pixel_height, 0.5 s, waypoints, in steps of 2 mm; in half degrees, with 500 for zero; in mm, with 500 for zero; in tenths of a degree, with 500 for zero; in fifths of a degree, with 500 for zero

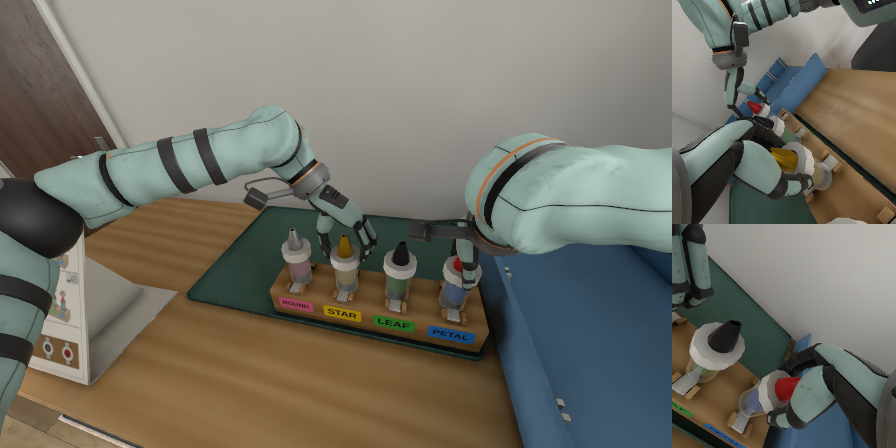R 167 274 261, 0 100 0, 36 0 93, 41, tips 3 12 104, 19 65 105, 4 67 105. L -1 273 307, 0 100 0, -95 0 33, 40, tips 21 -14 105, 16 -68 105, 3 -65 105. Base. Head 14 21. Camera 1276, -4 57 82, 100 6 0

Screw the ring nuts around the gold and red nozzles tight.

R459268501500509500503t501498500i500501500m500502500 L344252501500508500503t499502500i500498500m500497500 B500500500 E500500
